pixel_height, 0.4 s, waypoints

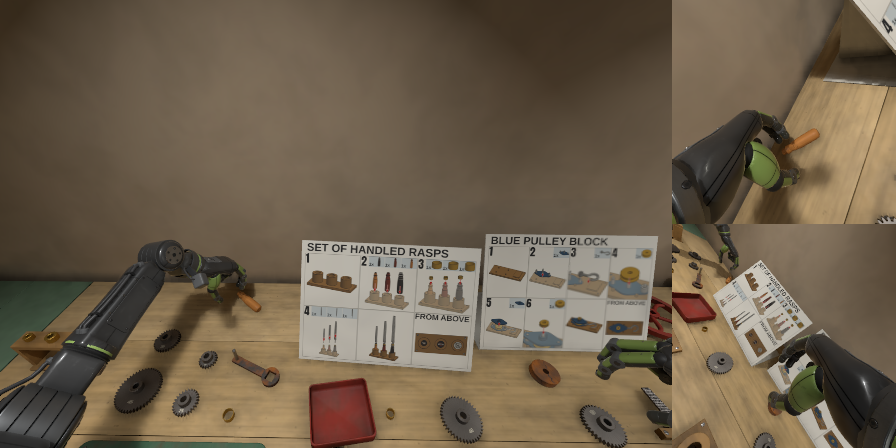R 415 402 167, -13 97 21, -50 -25 83, 48, tips 15 16 124, 24 78 125, 6 79 125, -10 41 65, -21 39 60. L -293 565 490, 0 100 0, -59 0 -80, 47, tips 15 -16 124, 23 -78 125, 7 -78 125, -10 -40 66, -21 -39 60. Base. Camera 657, 0 57 82, 100 0 0

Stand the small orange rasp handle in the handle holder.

R632391256501500499501t500500500r500500500l501500500 L238289062500500500492t500493499i500503500m500503499r500500500l500500500 B501501500
